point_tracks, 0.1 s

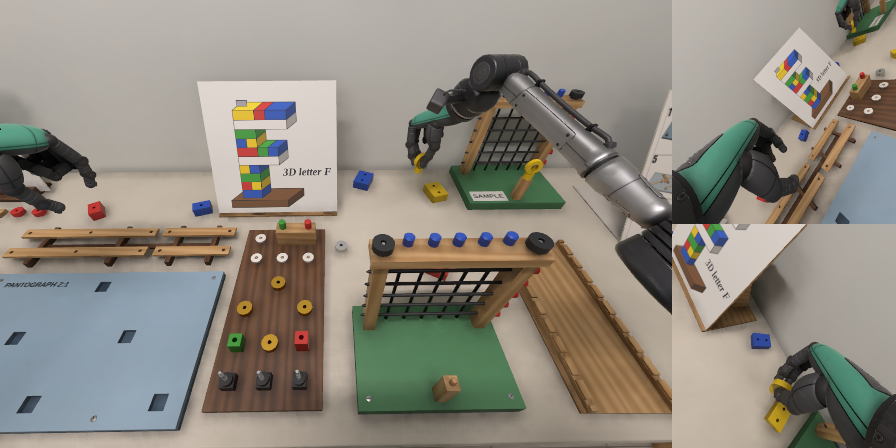R 185 -140 622, 3 73 68, -52 -57 64, 2, tips 15 37 124, 23 55 125, 5 54 125, -10 43 56, -22 42 51. L -398 -48 426, 6 59 81, -43 74 -51, 23, tips 16 -20 124, 15 -73 126, 6 -43 74, -10 -40 66, -21 -39 60. Base. Head 0 35. Camera 1236, 0 -69 -73
0: (429.9, 103.9, 0.541)
1: (422.9, 161.6, 0.615)
2: (415.7, 157.3, 0.630)
3: (0.015, 0.037, 0.124)
4: (0.023, 0.055, 0.125)
5: (0.005, 0.054, 0.125)
6: (-0.010, 0.043, 0.056)
7: (-0.022, 0.042, 0.051)
10: (-13.0, 121.2, 0.329)
11: (57.5, 201.2, 0.415)
12: (83.5, 181.5, 0.437)
13: (0.016, -0.020, 0.124)
14: (0.015, -0.073, 0.126)
15: (0.006, -0.043, 0.074)
16: (-0.010, -0.040, 0.066)
17: (-0.021, -0.039, 0.060)
base: (0.000, 0.000, 0.000)
head: (0.002, 0.616)

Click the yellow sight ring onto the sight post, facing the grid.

0: (430.4, 103.5, 0.539)
1: (422.9, 161.3, 0.614)
2: (416.4, 157.4, 0.627)
3: (0.016, 0.059, 0.115)
4: (0.021, 0.044, 0.121)
5: (0.005, 0.043, 0.119)
7: (-0.022, 0.042, 0.050)
10: (-15.1, 121.3, 0.327)
11: (56.3, 201.5, 0.413)
12: (82.4, 181.8, 0.435)
15: (0.006, -0.044, 0.074)
base: (-0.020, 0.007, -0.049)
